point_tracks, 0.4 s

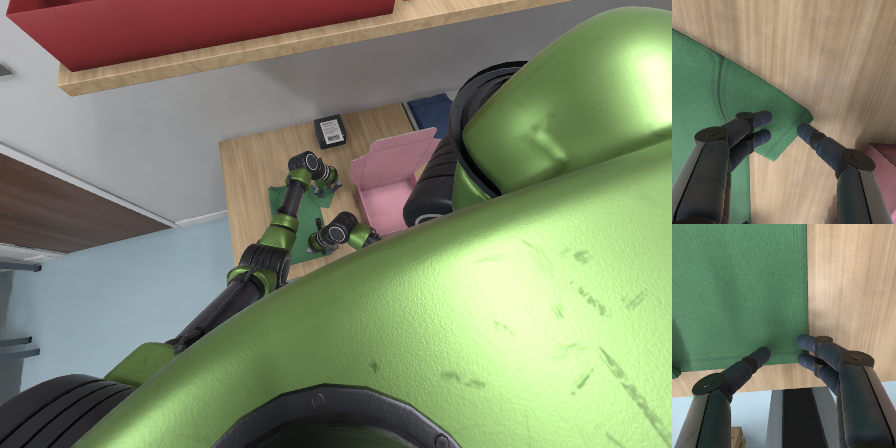R -50 96 858, 0 31 95, 97 -24 8, 28, tips 0 -23 146, 12 22 147, -12 22 147. L -36 -134 931, 0 31 95, 97 -24 8, 27, tips 0 23 146, 12 -21 147, -12 -21 146. Base. Camera 1670, 0 -31 -95
0: (320.2, 240.7, 0.744)
1: (315.8, 249.7, 0.856)
2: (328.1, 246.6, 0.860)
3: (0.000, -0.023, 0.146)
4: (0.012, 0.022, 0.147)
5: (-0.012, 0.022, 0.147)
10: (325.4, 175.8, 0.817)
11: (331.9, 189.3, 0.933)
12: (320.9, 191.9, 0.929)
13: (0.000, 0.023, 0.146)
14: (0.012, -0.021, 0.147)
15: (-0.012, -0.021, 0.146)
base: (0.000, 0.000, 0.000)

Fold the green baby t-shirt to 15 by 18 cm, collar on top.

0: (320.4, 241.6, 0.753)
1: (316.1, 250.4, 0.865)
2: (328.3, 247.3, 0.869)
4: (0.012, 0.023, 0.147)
5: (-0.012, 0.023, 0.147)
10: (325.6, 177.8, 0.830)
11: (332.1, 190.8, 0.946)
12: (321.2, 193.4, 0.942)
13: (0.000, 0.023, 0.145)
14: (0.012, -0.022, 0.147)
15: (-0.012, -0.022, 0.146)
